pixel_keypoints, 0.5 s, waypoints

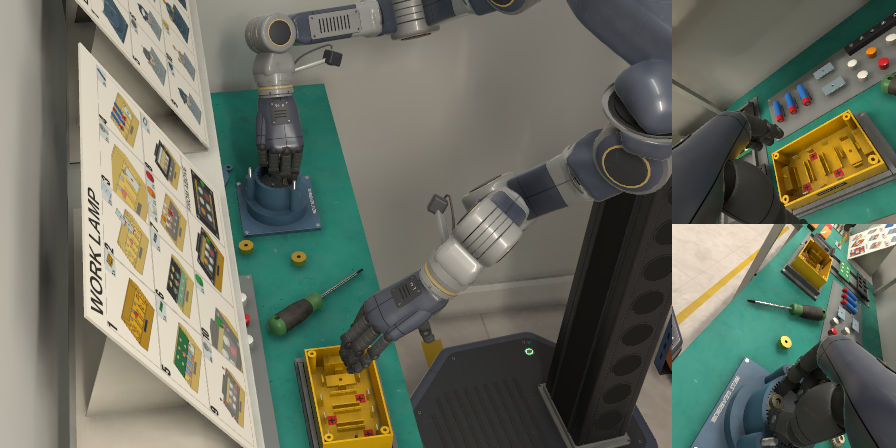R -79 -89 1913, -3 71 70, 17 70 -70, 5, tips 15 32 124, 15 61 126, 6 44 74, -10 40 66, -22 39 60. L 72 166 1552, -3 71 70, 96 -17 21, 96, tips 15 12 123, 21 -106 124, 4 -106 125, -13 -107 122, -28 -104 102. Base. Camera 2146, 3 -71 -70

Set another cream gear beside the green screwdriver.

R453329494452405493454417495t500505499i500495499m500500495r500500495l501500496 L556591500 B500500500
